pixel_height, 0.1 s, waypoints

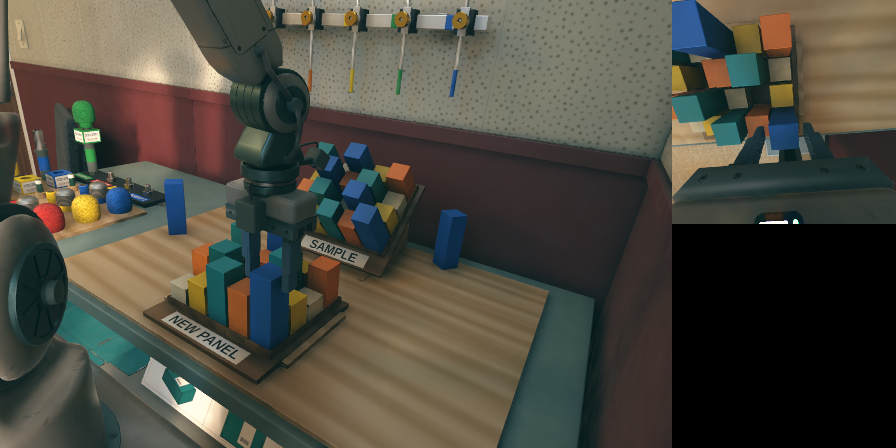R -69 275 478, 1 100 0, 84 0 -55, 54. Base. Camera 408, 3 38 92, 100 -7 0

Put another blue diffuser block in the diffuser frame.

R257233176500499501500 B500500500
